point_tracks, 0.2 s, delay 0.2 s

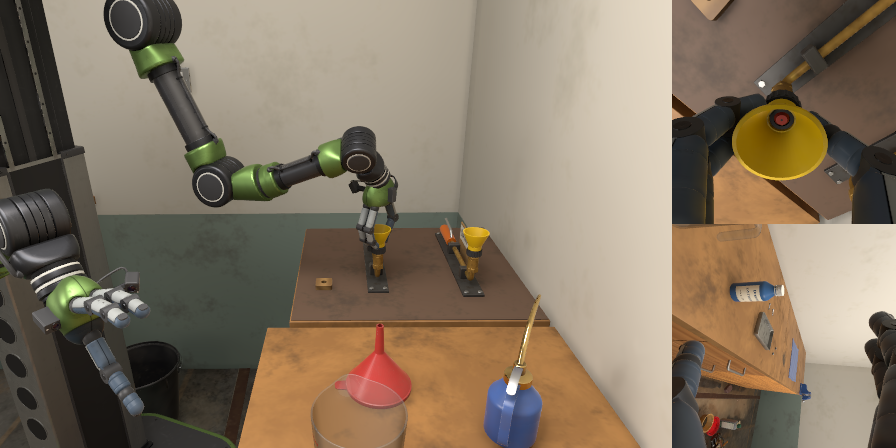R -233 156 547, 77 44 -47, 18 -84 -50, 126, tips 0 -75 146, 12 74 147, -12 74 147. L 100 35 1127, 1 93 37, 71 -27 65, 27, tips 0 22 145, 12 -23 147, -12 -23 147. Base. Camera 582, -1 -93 -38
0: (75.4, 305.0, 0.603)
1: (132.0, 402.2, 0.584)
2: (127.3, 311.6, 0.510)
3: (0.000, -0.075, 0.146)
4: (0.012, 0.074, 0.147)
5: (-0.012, 0.074, 0.147)
10: (379.0, 189.1, 1.082)
11: (384.3, 235.1, 1.142)
12: (371.1, 240.9, 1.112)
13: (0.000, 0.022, 0.145)
14: (0.012, -0.023, 0.147)
15: (-0.012, -0.023, 0.147)
base: (0.000, 0.000, 0.000)

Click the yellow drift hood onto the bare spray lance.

0: (75.3, 305.1, 0.603)
1: (132.2, 402.0, 0.584)
2: (127.0, 311.5, 0.510)
10: (378.8, 194.3, 1.086)
11: (390.2, 237.1, 1.161)
12: (364.2, 248.8, 1.101)
13: (0.000, 0.046, 0.145)
14: (0.012, -0.045, 0.147)
15: (-0.012, -0.045, 0.147)
